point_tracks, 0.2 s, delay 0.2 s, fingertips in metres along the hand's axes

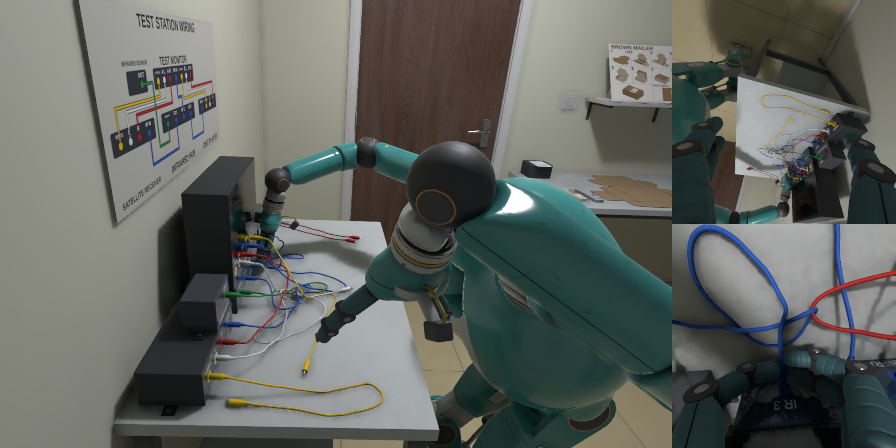R -215 95 1260, -22 92 31, 5 33 -94, 4, tips 0 -12 129, 12 8 130, -12 10 131. L 59 125 522, -15 67 73, -97 6 -26, 126, tips 0 75 145, 12 -74 147, -12 -74 147. Base. Camera 613, 4 -92 -38
0: (269.8, 217.6, 1.223)
1: (263.3, 253.5, 1.271)
2: (262.4, 256.7, 1.249)
3 thumb: (0.000, -0.012, 0.129)
4 index: (0.012, 0.008, 0.130)
5 middle: (-0.012, 0.010, 0.131)
10: (410.2, 266.5, 0.435)
11: (325.3, 331.9, 0.503)
12: (436.4, 317.9, 0.541)
13 thumb: (0.000, 0.075, 0.145)
14 index: (0.012, -0.074, 0.147)
15 middle: (-0.012, -0.074, 0.147)
base: (0.000, 0.000, 0.000)

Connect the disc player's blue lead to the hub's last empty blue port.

0: (268.6, 217.1, 1.222)
1: (261.7, 253.2, 1.269)
2: (260.9, 255.9, 1.250)
3 thumb: (0.000, 0.003, 0.119)
4 index: (0.012, -0.004, 0.123)
5 middle: (-0.012, -0.005, 0.122)
10: (409.0, 266.7, 0.435)
11: (324.3, 332.1, 0.503)
12: (435.5, 318.0, 0.541)
